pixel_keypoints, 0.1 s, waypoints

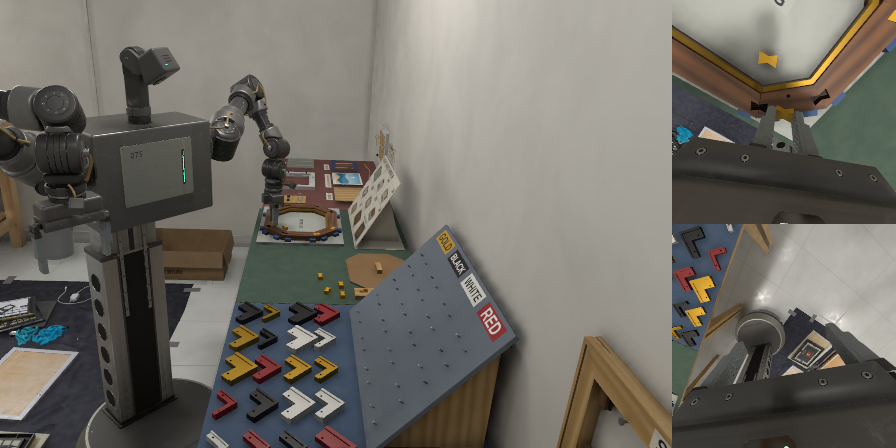R -506 65 1050, -5 93 37, -67 25 -70, 110. L -242 -13 2098, -5 93 37, 41 35 -84, 23. Base. Camera 1643, 5 -93 -37

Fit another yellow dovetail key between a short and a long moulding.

R233462500 L433449515434494518431490513 B500500500
